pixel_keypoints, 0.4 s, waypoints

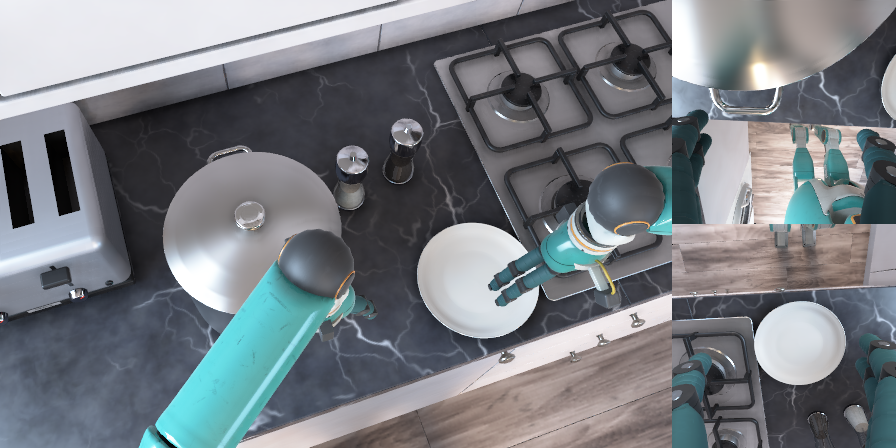R 289 69 876, -3 41 91, -95 28 -16, 126, tips 0 -75 146, 12 74 147, -12 74 147. L -26 136 836, -3 41 91, 95 -28 16, 126, tips 0 75 145, 12 -74 147, -12 -74 147. Camera 1015, 3 -41 -91

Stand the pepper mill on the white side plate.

R740523498748539500667595502t500512500i500488500m500488500 L474624495529634496421685500
